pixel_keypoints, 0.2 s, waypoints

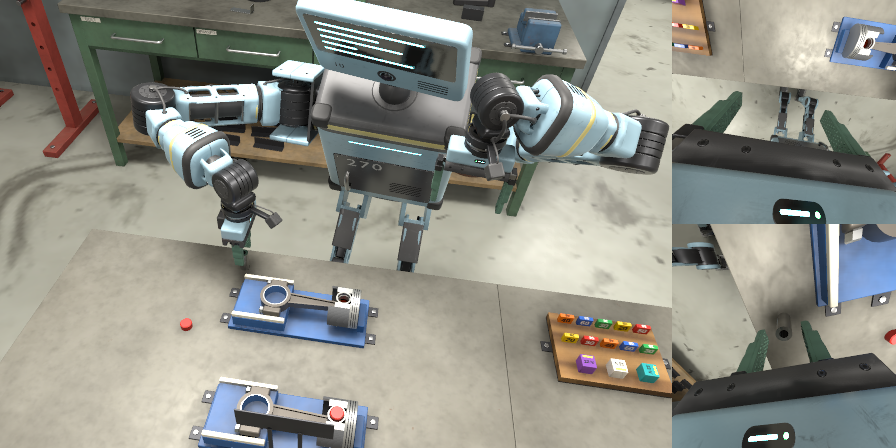R -213 63 1172, -5 71 70, -14 69 -71, 47. L 245 -46 960, -5 72 70, -97 -20 14, 110. Base. Camera 1774, 5 -72 -70

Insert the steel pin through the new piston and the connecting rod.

R402485502410526502403557502 L644384500 B500500500
